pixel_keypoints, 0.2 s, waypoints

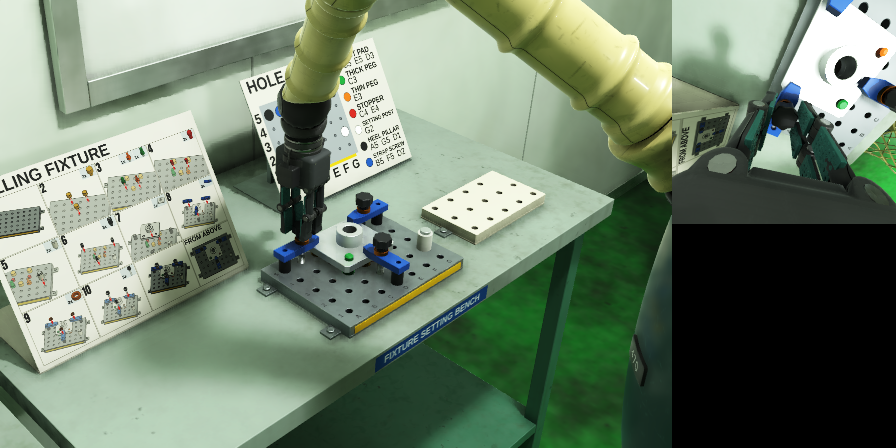R -61 -2 1530, -4 85 53, 81 34 -48, 29. Camera 913, 3 -85 -53

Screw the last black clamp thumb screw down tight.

R466407500463493498468501504
